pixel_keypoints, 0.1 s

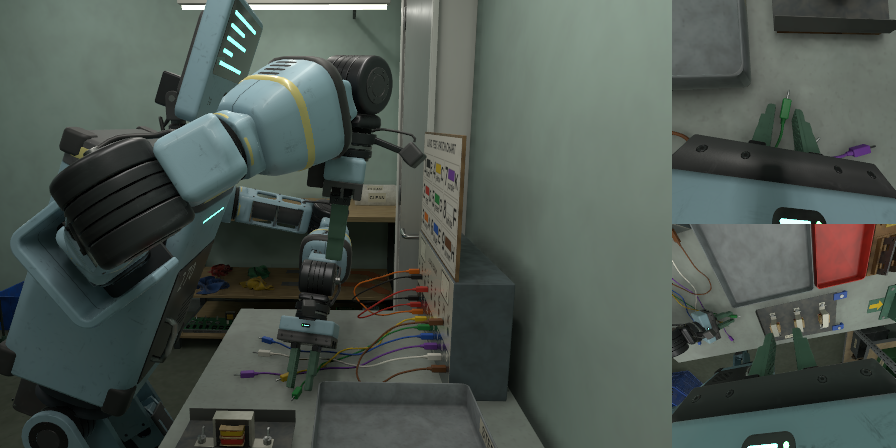R -2 31 663, -12 97 20, -1 20 -98, 25. L -69 305 968, -16 94 -31, -96 -6 28, 25. Base. Camera 508, 0 -98 -19

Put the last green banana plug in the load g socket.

R509397500 L474644501458736497468739505 B500500500
